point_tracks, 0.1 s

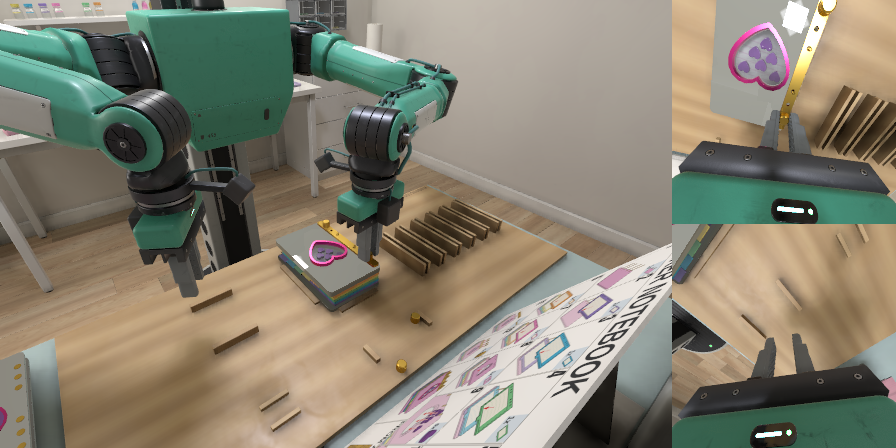R -197 76 487, 1 84 54, 10 54 -84, 24. L 56 46 615, 0 83 55, 71 -39 59, 13. Base. Camera 449, 0 -84 -55
0: (167.8, 202.3, 0.422)
1: (194.5, 268.5, 0.505)
2: (186.9, 289.9, 0.469)
10: (371.3, 188.0, 0.548)
11: (373.8, 245.6, 0.625)
12: (361.2, 254.0, 0.605)
base: (0.000, 0.000, 0.000)

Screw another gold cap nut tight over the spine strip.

0: (167.8, 202.2, 0.422)
1: (194.5, 268.5, 0.505)
2: (186.9, 289.9, 0.469)
10: (371.5, 188.2, 0.548)
11: (372.1, 247.6, 0.620)
12: (363.4, 252.2, 0.609)
